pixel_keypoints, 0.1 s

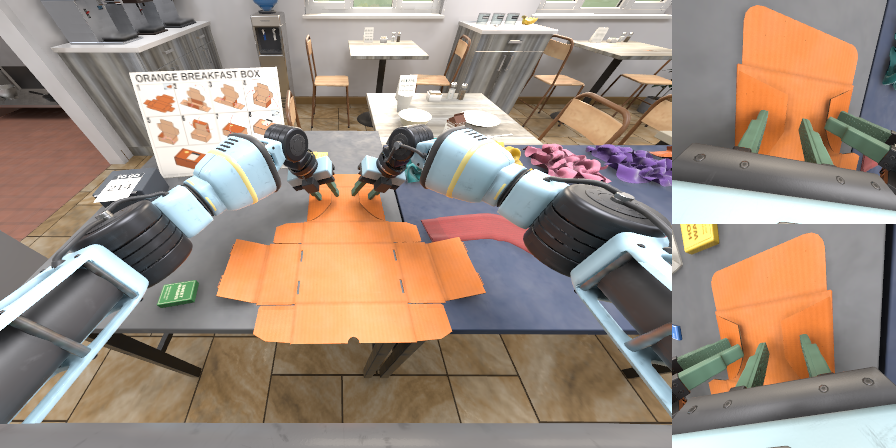R 78 -89 651, -38 40 83, 92 15 35, 44. L -26 -86 649, 38 41 83, 92 -17 -34, 44. Base. Head 0 48. Camera 455, 0 -67 -74

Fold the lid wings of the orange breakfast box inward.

R549416505515450502537458506 L470417505501451502478459506 B500500500 E501500
